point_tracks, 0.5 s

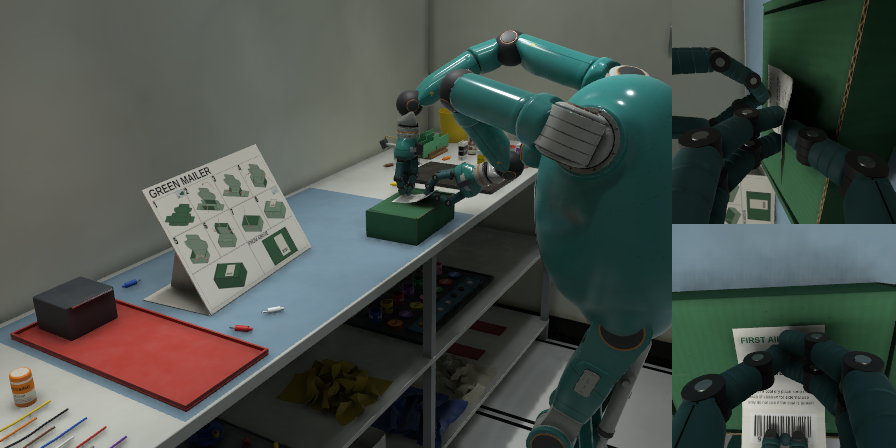R 187 -96 2011, -4 95 30, 54 -24 81, 0, tips 0 -4 144, 12 4 146, -12 4 146. L 258 -83 1964, -74 27 61, 41 91 10, 0, tips 0 6 145, 12 -7 146, -12 -7 147. Base. Camera 709, -4 -94 -34
0: (405.9, 145.2, 1.975)
1: (401.3, 188.9, 2.003)
2: (404.7, 187.5, 2.019)
3: (0.000, -0.004, 0.144)
4: (0.012, 0.004, 0.146)
5: (-0.012, 0.004, 0.146)
10: (469.3, 178.3, 1.890)
11: (432.6, 195.3, 1.965)
12: (429.6, 188.6, 1.963)
13: (0.000, 0.006, 0.145)
14: (0.012, -0.007, 0.146)
15: (-0.012, -0.007, 0.147)
base: (0.000, 0.000, 0.000)

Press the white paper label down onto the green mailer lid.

0: (406.4, 151.7, 1.980)
1: (401.7, 195.2, 2.008)
2: (405.1, 193.7, 2.025)
4: (0.012, 0.004, 0.145)
10: (469.3, 180.7, 1.893)
11: (432.5, 197.5, 1.967)
12: (429.6, 190.7, 1.965)
13: (0.000, 0.000, 0.143)
14: (0.012, 0.001, 0.142)
15: (-0.012, 0.001, 0.143)
